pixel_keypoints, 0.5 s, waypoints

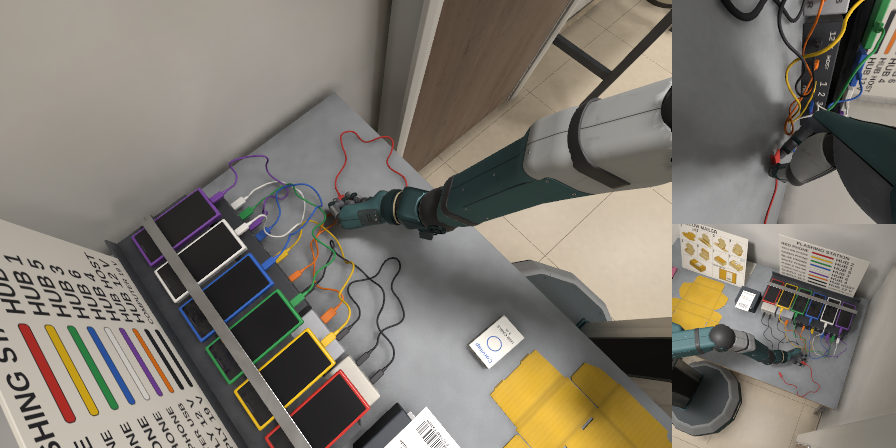R 17 -53 760, -31 -44 84, -90 43 -10, 4, tips 15 34 125, 15 62 127, 6 44 74. Base. Camera 719, -5 -31 -95

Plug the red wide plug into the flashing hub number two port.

R527499503511460503504465504t501509498i502488497m500500495 B500500500
